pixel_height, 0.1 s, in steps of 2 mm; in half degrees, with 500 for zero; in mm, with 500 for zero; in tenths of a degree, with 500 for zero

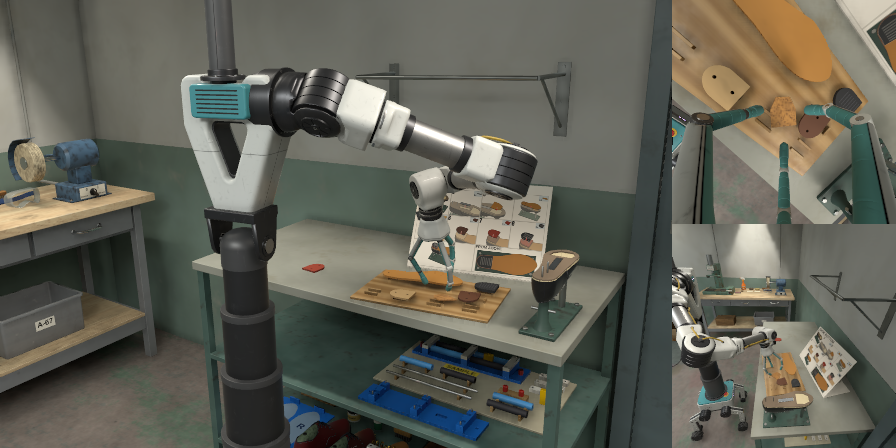R 272 628 1611, 17 96 21, 96 -12 -25, 71, tips 0 -42 200, 36 21 200, -36 21 199. Base. Camera 1501, -1 27 96, 100 3 0

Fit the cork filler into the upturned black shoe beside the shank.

R441280434496500503497t500503500i497498500m502499500 B500500500
